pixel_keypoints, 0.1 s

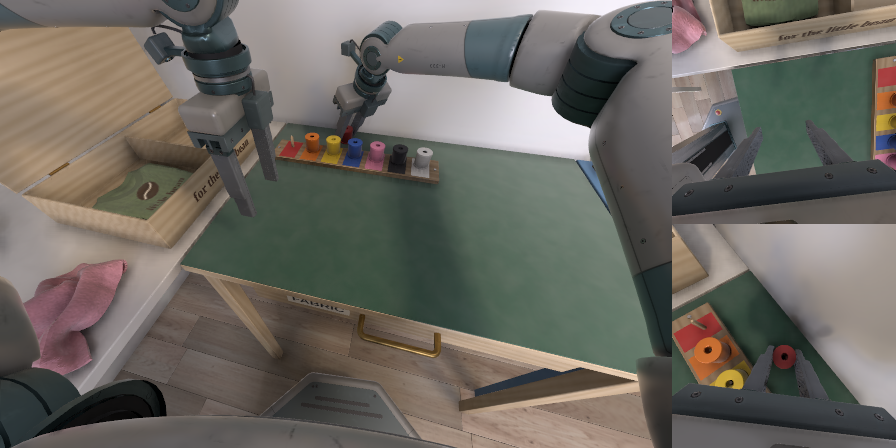R 29 -263 707, -24 27 93, 86 -39 33, 37. L -130 -57 416, 0 65 76, 24 -74 63, 80. Base. Camera 1192, 0 -65 -76

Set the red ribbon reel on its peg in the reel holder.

R523316495502365498516358494 L402347500435422500410479500 B500500500
